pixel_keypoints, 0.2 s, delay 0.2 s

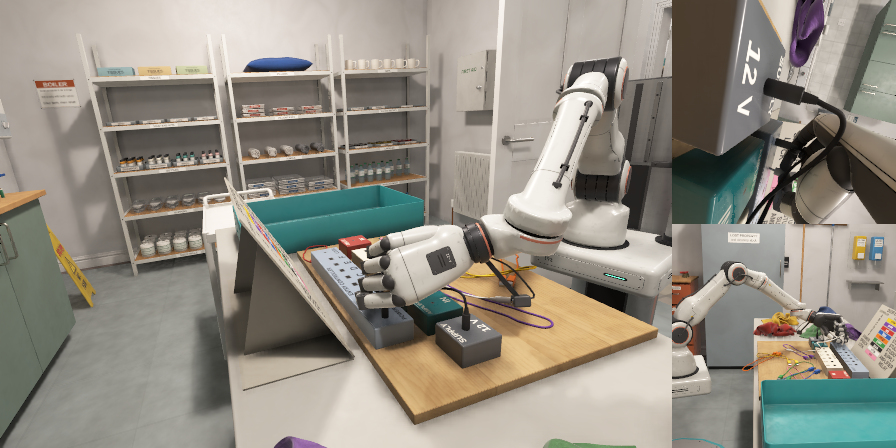R 56 118 658, -59 26 77, -73 24 -64, 0, tips 22 55 155, 27 79 158, 9 64 89, -14 61 79, -32 59 72. Base. Camera 388, -6 -96 -29

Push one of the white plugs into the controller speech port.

R586588498536598495529603495t506523487i504477485m500500500r500500500l501500500 B500500500
